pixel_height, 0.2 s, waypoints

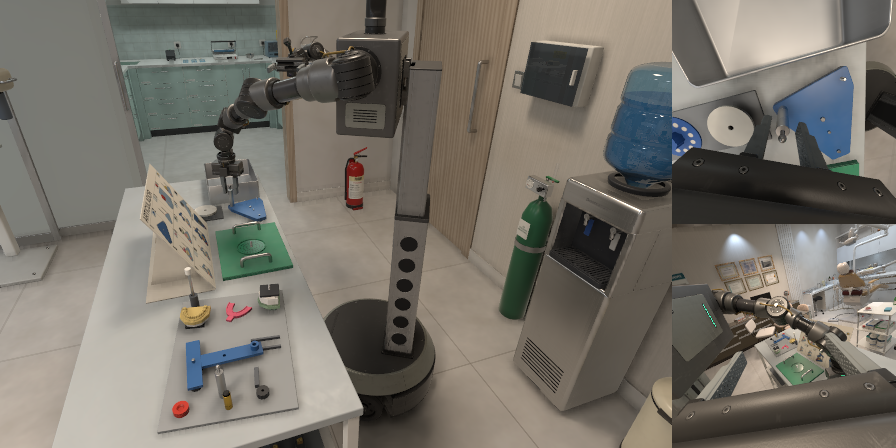R -203 235 1671, -20 7 -98, -98 2 20, 110. L -418 661 1469, 0 100 0, 99 0 -15, 35. Base. Camera 749, 0 48 88, 100 0 0

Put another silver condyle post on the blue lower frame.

R283069514 L228182123500497499500 B500500500
